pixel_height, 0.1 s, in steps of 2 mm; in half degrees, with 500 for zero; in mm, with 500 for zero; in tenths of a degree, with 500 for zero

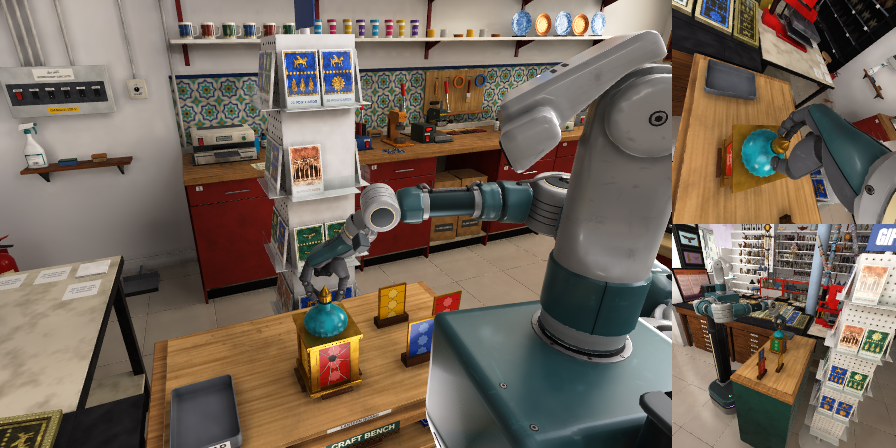R -29 456 686, 0 100 1, -98 0 22, 34, tips 15 22 124, 23 72 126, 6 71 125, -10 41 64, -22 39 57. Base. Camera 1482, -1 40 92, 100 2 0

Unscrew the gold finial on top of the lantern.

R325293513500545500499t500500500i500500500m500500500r500500500l500500502 B500500500
